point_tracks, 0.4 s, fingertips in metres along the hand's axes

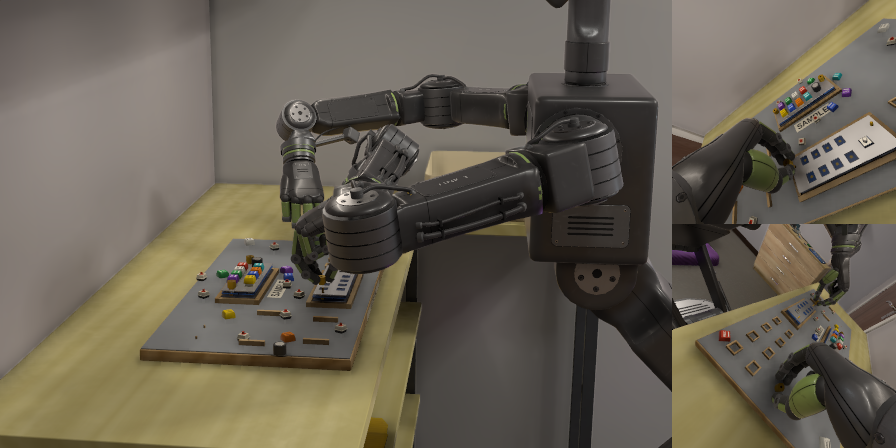R -44 24 2033, 1 97 26, 13 26 -96, 17, tips 15 31 124, 23 63 125, 6 63 125, -10 40 66, -21 39 60. L -21 77 1716, 0 97 26, 100 2 -8, 4, tips 16 -36 124, 24 -54 125, 6 -56 125, -10 -43 56, -22 -41 51. Base. Camera 581, 0 -97 -26
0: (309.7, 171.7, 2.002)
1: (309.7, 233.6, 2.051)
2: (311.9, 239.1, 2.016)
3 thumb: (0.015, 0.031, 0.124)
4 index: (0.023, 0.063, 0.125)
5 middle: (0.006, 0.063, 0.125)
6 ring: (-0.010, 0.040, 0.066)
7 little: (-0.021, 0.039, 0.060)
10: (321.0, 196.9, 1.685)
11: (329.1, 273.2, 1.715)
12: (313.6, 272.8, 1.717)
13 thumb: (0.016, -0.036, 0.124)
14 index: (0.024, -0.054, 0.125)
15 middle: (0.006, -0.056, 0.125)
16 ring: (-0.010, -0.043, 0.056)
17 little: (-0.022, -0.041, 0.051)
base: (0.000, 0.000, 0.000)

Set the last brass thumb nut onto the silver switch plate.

0: (309.2, 173.1, 2.002)
1: (309.5, 235.9, 2.045)
2: (311.0, 239.5, 2.022)
3 thumb: (0.015, 0.037, 0.124)
4 index: (0.023, 0.058, 0.125)
5 middle: (0.006, 0.055, 0.125)
6 ring: (-0.010, 0.040, 0.067)
10: (321.0, 196.9, 1.685)
11: (327.8, 273.1, 1.716)
12: (314.8, 272.8, 1.717)
13 thumb: (0.016, -0.047, 0.120)
14 index: (0.022, -0.048, 0.123)
15 middle: (0.006, -0.050, 0.122)
